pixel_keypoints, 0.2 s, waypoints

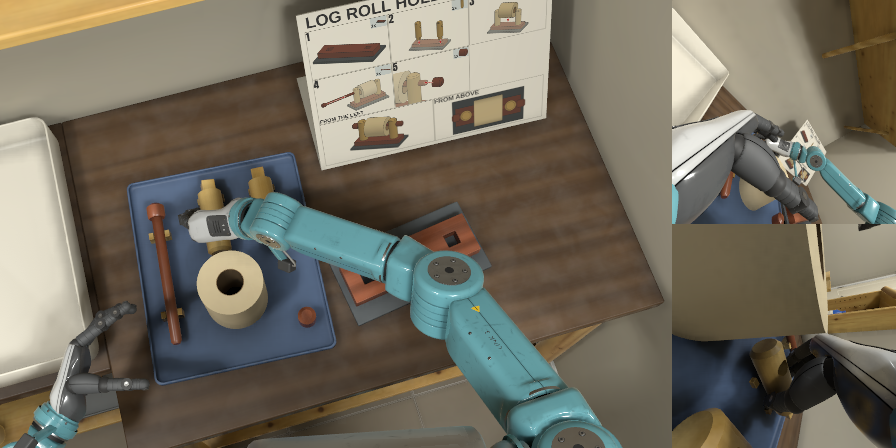R -209 -14 1425, -12 -23 96, -98 20 -7, 33, tips 17 23 126, 22 70 127, 4 71 128. L -290 174 1193, 94 -35 -6, 30 86 -41, 96, tips 15 12 123, 21 -106 124, 4 -106 125. Base. Camera 1370, 0 -34 -94

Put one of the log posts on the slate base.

R376501475388473476366479477t500528493i499487497m501487496 L221722500 B500499500
